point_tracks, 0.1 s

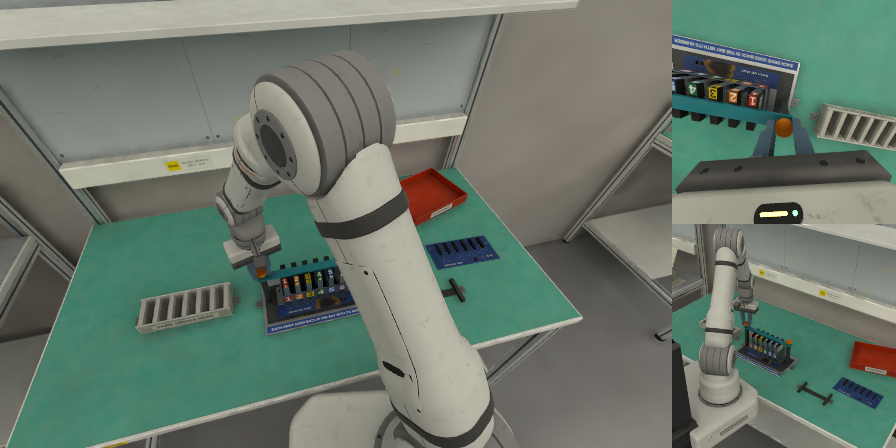R -181 115 750, 0 69 73, -86 37 -35, 23. Base. Camera 775, 0 -68 -73
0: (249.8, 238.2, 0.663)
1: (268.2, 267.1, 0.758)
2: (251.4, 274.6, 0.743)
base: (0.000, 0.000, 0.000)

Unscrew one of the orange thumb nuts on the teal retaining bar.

0: (249.7, 238.0, 0.663)
1: (271.1, 265.3, 0.760)
2: (248.3, 275.3, 0.741)
